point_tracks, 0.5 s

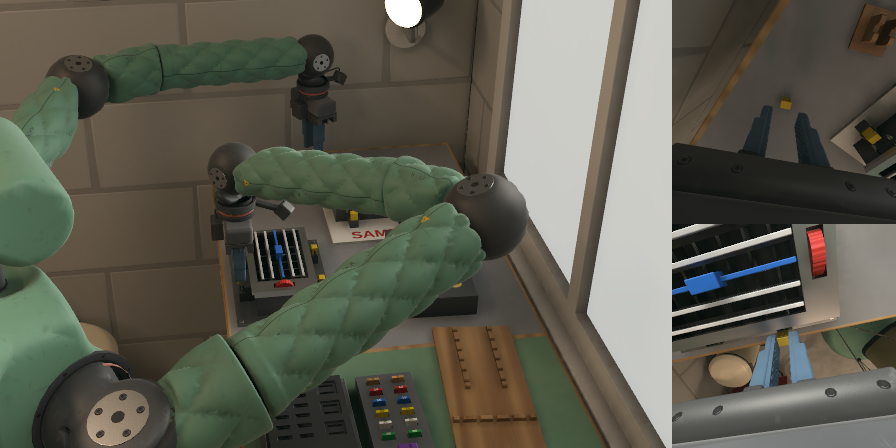R -171 83 1843, -1 84 54, 15 53 -83, 13. L -49 -172 2265, -1 85 53, 57 44 -69, 28. Base. Camera 1127, 1 -84 -54
0: (235.4, 212.5, 1.779)
1: (237.6, 264.8, 1.857)
2: (238.9, 275.3, 1.829)
10: (312.2, 93.5, 2.201)
11: (318.6, 148.1, 2.248)
12: (306.4, 139.6, 2.282)
base: (0.000, 0.000, 0.000)

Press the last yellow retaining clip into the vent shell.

0: (237.5, 220.9, 1.787)
1: (239.8, 274.6, 1.860)
2: (240.7, 281.1, 1.843)
